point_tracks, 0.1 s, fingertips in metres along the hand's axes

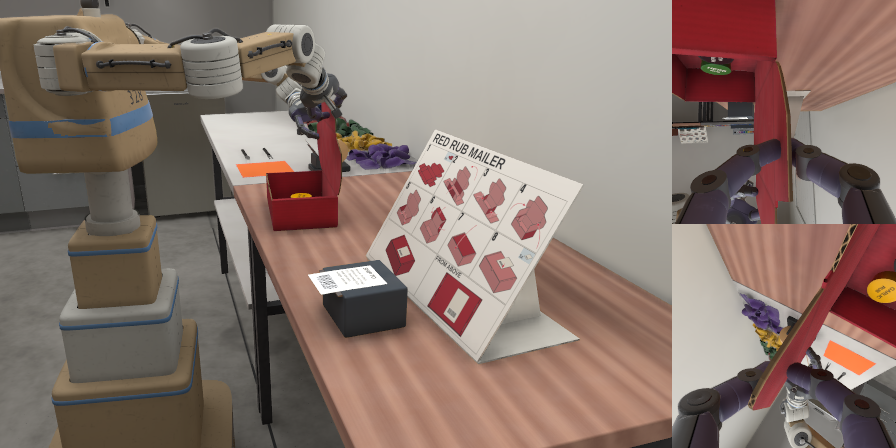R -15 -267 1383, 19 23 95, -84 54 4, 6, tips 0 -12 146, 0 10 147. L -46 -245 1602, 39 67 -63, 90 -15 40, 0, tips 0 5 145, 0 -7 146. Base. Camera 502, 0 -94 -35
0: (317.5, 87.9, 1.268)
1: (333.3, 107.6, 1.382)
2: (324.2, 113.5, 1.383)
3 thumb: (0.000, -0.012, 0.146)
4 index: (0.000, 0.010, 0.147)
10: (302.8, 110.2, 1.678)
11: (321.5, 133.7, 1.606)
12: (314.9, 134.3, 1.598)
13 thumb: (0.000, 0.005, 0.145)
14 index: (0.000, -0.007, 0.146)
base: (0.000, 0.000, 0.000)

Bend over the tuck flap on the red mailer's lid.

0: (308.4, 92.7, 1.268)
1: (327.8, 108.5, 1.380)
2: (321.5, 114.2, 1.382)
4 index: (0.000, 0.005, 0.147)
10: (302.8, 110.0, 1.678)
11: (321.7, 133.5, 1.606)
12: (314.9, 134.2, 1.598)
13 thumb: (0.000, -0.023, 0.125)
14 index: (0.000, 0.034, 0.114)
